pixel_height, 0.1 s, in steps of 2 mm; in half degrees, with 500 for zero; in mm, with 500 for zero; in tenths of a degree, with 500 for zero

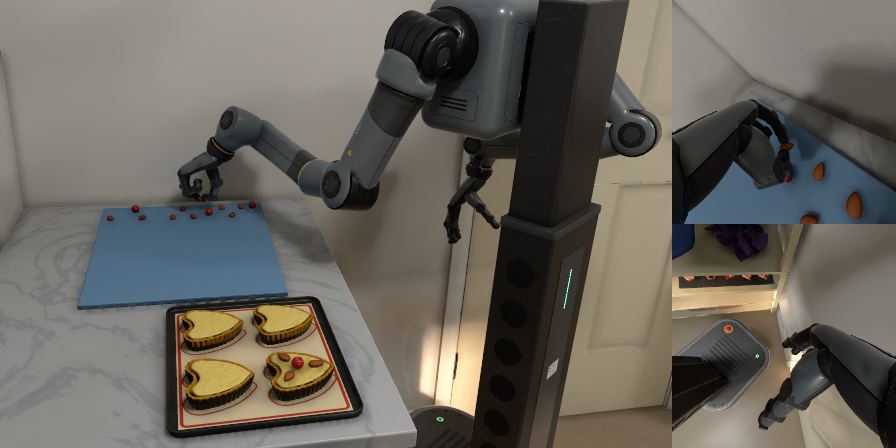R 365 650 1562, 37 84 -39, -75 52 41, 96, tips 17 -13 122, 29 106 123, 6 107 125, -18 107 121. L -298 576 1509, 1 100 0, 99 -1 -16, 0, tips 17 -34 107, 25 -57 109, 6 -44 66, -13 -41 59. Base. Camera 1432, 1 38 92, 100 -4 0

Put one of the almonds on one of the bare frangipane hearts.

R472230391 L198195441500496500499t501498499i500504498m500499499r500499499 B500500500
